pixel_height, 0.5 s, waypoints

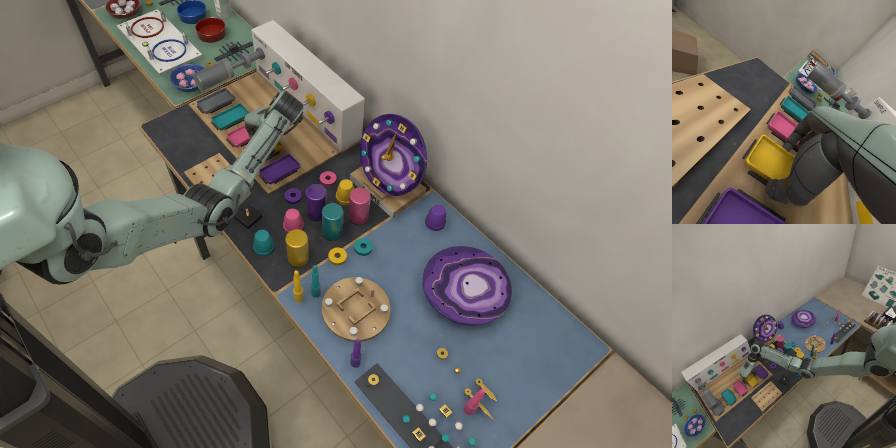R -205 1174 1087, 0 100 0, -63 0 78, 33, tips 20 20 149, 19 92 150, 8 54 76, -13 52 68. Base. Camera 1210, 1 82 57, 100 -1 0

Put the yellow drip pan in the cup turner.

R261147029500500500484t501516497i503484497m500499501r500499500 B500500500
